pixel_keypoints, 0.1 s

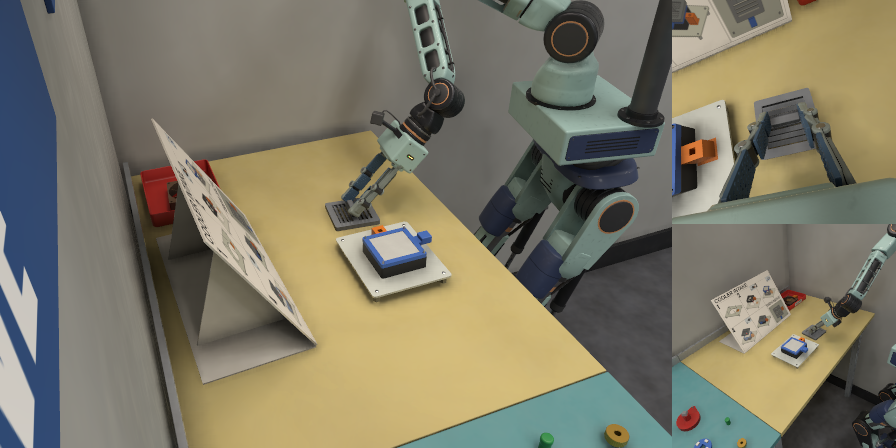R 41 -51 1295, -63 72 30, -26 -55 79, 43. Base. Camera 741, -2 -82 -57

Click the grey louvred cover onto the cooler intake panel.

R555398498521470501515451495 B500500500
